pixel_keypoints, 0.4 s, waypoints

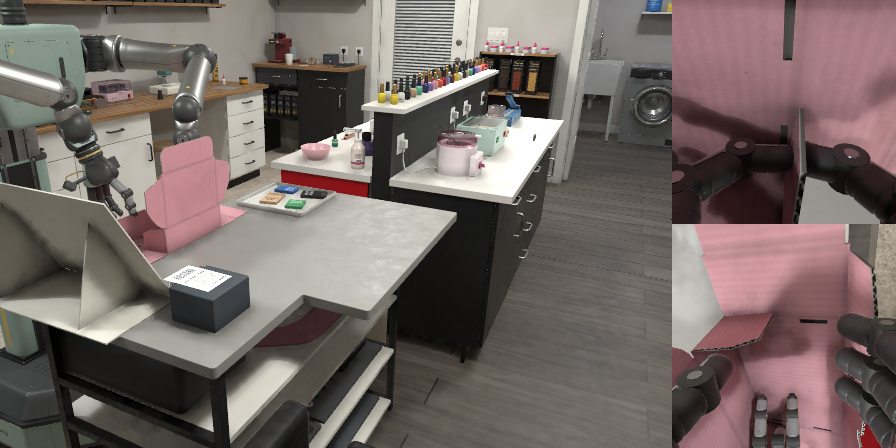R -540 -29 1401, 35 87 35, -82 10 57, 65, tips 0 -43 145, 23 41 147, 0 40 147, -23 41 146. L -371 -14 1609, 20 96 21, 48 -29 83, 0, tips 0 15 128, 23 -80 144, 0 -2 127, -23 -77 145. Base. Camera 588, 1 -93 -36

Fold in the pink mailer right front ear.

R247414532270483522254479532t500500500i500500500m500500500r500500500 L361435501374493503369497503t500489493i500502501m500515490r500500500 B500500500
